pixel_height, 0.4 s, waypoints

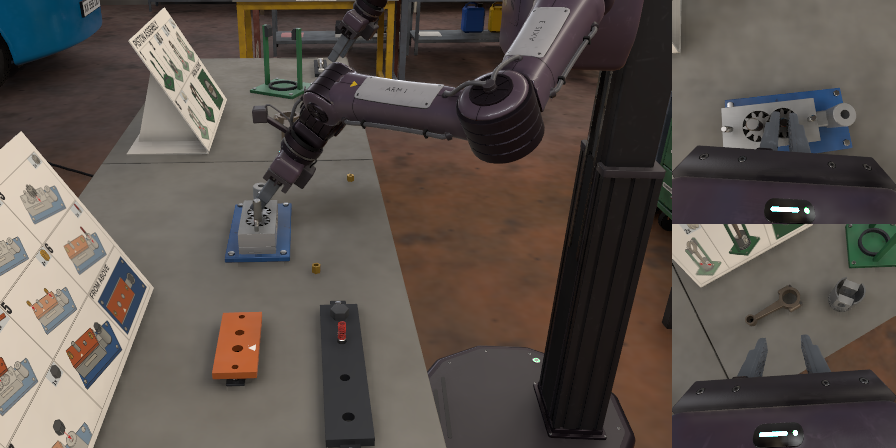R 6 376 1620, -50 84 22, 40 0 92, 45. L -134 509 1064, -56 82 9, 15 0 99, 11. Base. Camera 576, 0 46 89, 100 0 0

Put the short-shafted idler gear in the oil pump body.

R337053200500500500500 L259202067500500500514 B500500500
